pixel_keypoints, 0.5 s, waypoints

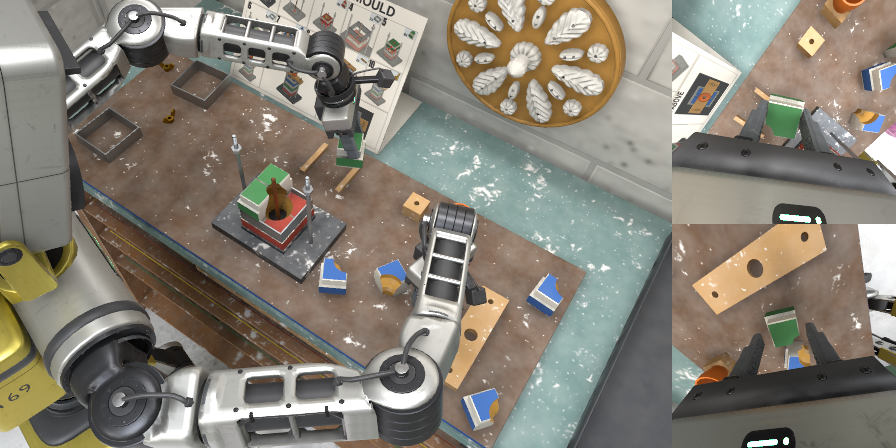R 165 117 1051, -1 55 84, -75 55 -37, 59. L 35 -154 1145, 25 55 80, -15 83 -53, 44. Base. Camera 1893, 0 -54 -84

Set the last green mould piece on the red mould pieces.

R605547500 L442262326455371338471339334 B500500500
